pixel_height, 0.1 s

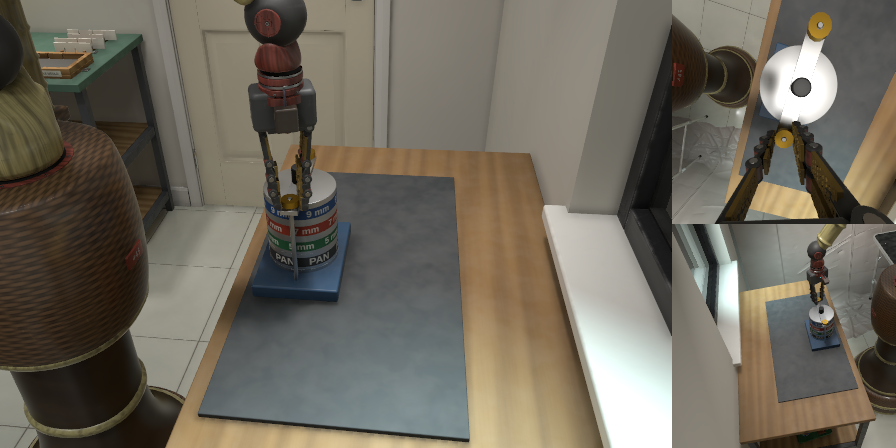R -86 498 809, 0 100 0, 98 0 20, 27. Base. Camera 709, -1 57 82, 100 3 0

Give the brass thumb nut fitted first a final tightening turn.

R289193212500548499473 B500500500
